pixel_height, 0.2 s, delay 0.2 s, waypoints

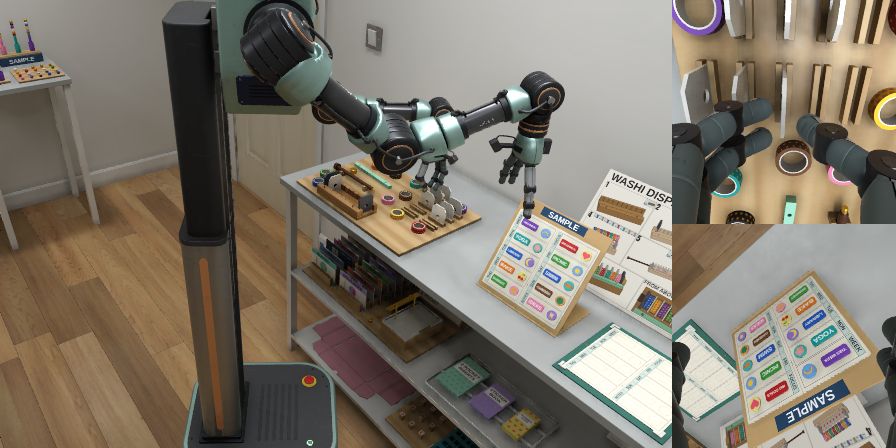R 427 637 1125, 0 100 0, -5 0 100, 126, tips 0 -75 146, 12 74 147, -12 74 147. L 314 854 1540, -1 100 -1, -80 -1 -60, 16, tips 0 17 146, 12 -16 146, -12 -16 146. Base. Camera 943, 2 55 84, 100 -4 0

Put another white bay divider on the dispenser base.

R516193306500500500500 L428186086500500499501t500500500i500499500m500500500 B500500500
